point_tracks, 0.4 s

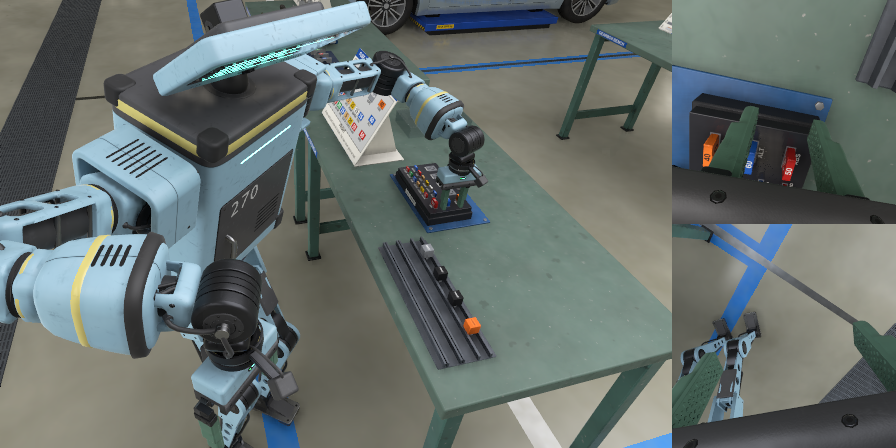R -126 245 670, -4 77 64, -47 55 -69, 110. L 338 -58 1429, -3 77 64, -96 14 -23, 43. Base. Camera 952, 4 -77 -64
0: (234.7, 348.9, 0.594)
1: (269.8, 366.7, 0.715)
2: (212.1, 443.1, 0.625)
10: (459.0, 168.3, 1.353)
11: (441.1, 204.4, 1.422)
12: (460.7, 201.6, 1.436)
base: (0.000, 0.000, 0.000)

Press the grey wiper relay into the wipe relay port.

0: (234.7, 349.0, 0.594)
1: (269.8, 366.8, 0.715)
2: (212.2, 443.2, 0.625)
10: (445.3, 189.6, 1.296)
11: (427.2, 226.1, 1.365)
12: (447.8, 223.0, 1.379)
